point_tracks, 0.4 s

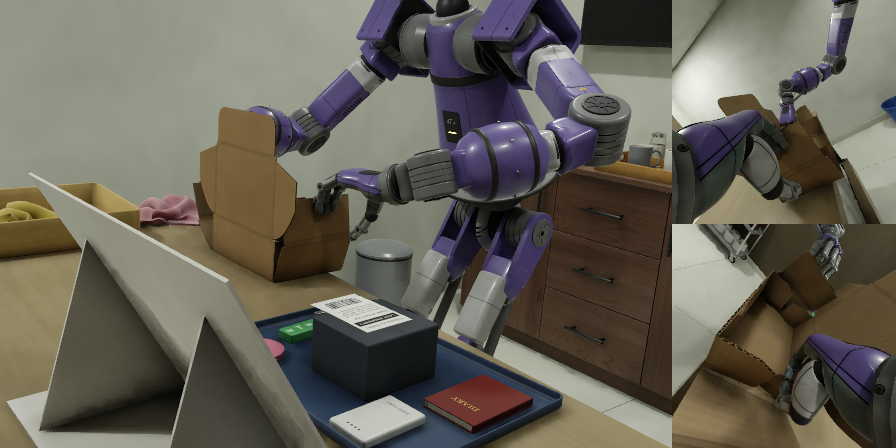R -201 10 1430, -30 95 10, 44 23 -87, 0, tips 17 40 105, 19 54 108, 7 45 62, -10 43 56. L 12 -8 1227, -42 71 56, 59 69 -43, 54, tips 15 -12 124, 21 -81 126, 4 -81 125, -13 -82 122. Base. Camera 417, 4 -97 -25
0: (252.7, 171.1, 1.417)
1: (233.9, 226.5, 1.438)
2: (237.1, 228.9, 1.421)
3: (0.017, 0.040, 0.105)
4: (0.019, 0.054, 0.108)
5: (0.007, 0.045, 0.062)
6: (-0.010, 0.043, 0.056)
10: (372.9, 166.1, 1.159)
11: (354.6, 233.2, 1.211)
12: (329.3, 204.0, 1.243)
13: (0.015, -0.012, 0.124)
14: (0.021, -0.081, 0.126)
15: (0.004, -0.081, 0.125)
16: (-0.013, -0.082, 0.122)
base: (0.000, 0.000, 0.000)

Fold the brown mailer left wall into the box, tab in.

0: (252.0, 174.3, 1.419)
1: (233.6, 229.6, 1.440)
2: (236.7, 232.1, 1.423)
3: (0.021, 0.062, 0.090)
4: (0.024, 0.033, 0.091)
6: (-0.010, 0.043, 0.055)
10: (344.3, 162.0, 1.209)
11: (332.7, 229.3, 1.254)
12: (308.6, 203.8, 1.292)
13: (0.015, -0.013, 0.125)
14: (0.021, -0.082, 0.126)
15: (0.004, -0.081, 0.126)
